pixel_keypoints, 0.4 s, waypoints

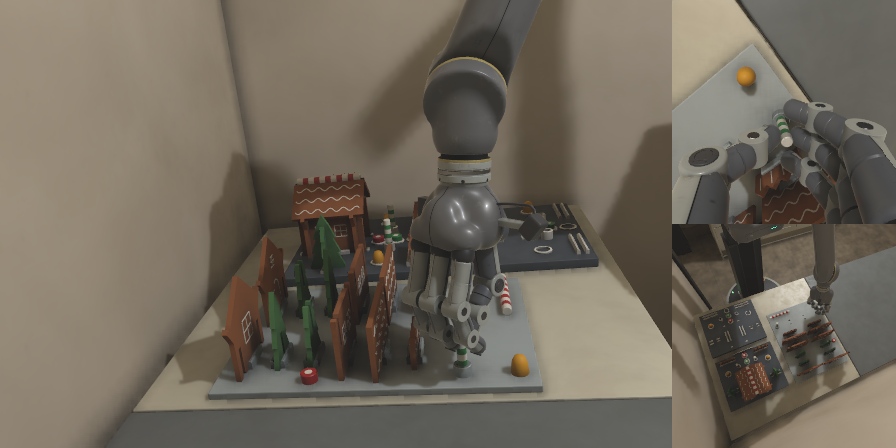R 148 124 786, 2 98 21, -76 15 -63, 7, tips 0 -15 175, 30 8 177, 0 16 179, -30 8 177. Base. Camera 446, -13 -94 -30

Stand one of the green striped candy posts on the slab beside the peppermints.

R632457521634599518623604525t500506498i500500500m500491497r500500500 B500500500
